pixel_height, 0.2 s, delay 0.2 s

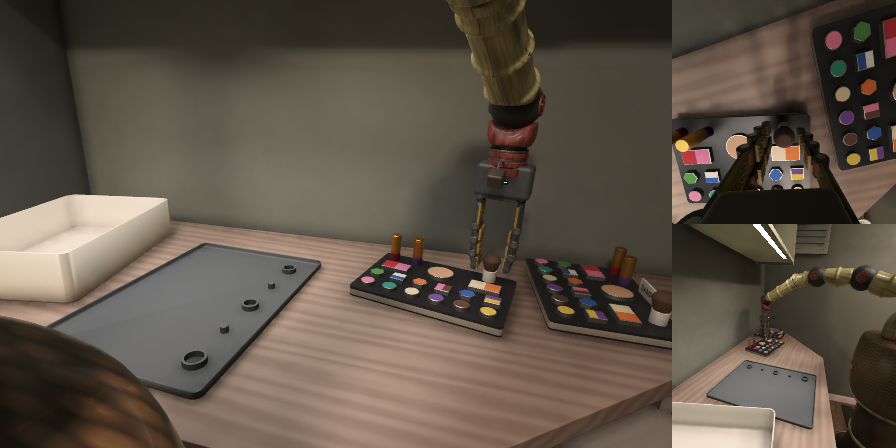R 300 285 691, 0 100 0, 87 0 -50, 41. Base. Camera 350, 1 31 95, 100 -2 0

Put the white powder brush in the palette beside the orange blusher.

R493242096 B500500500
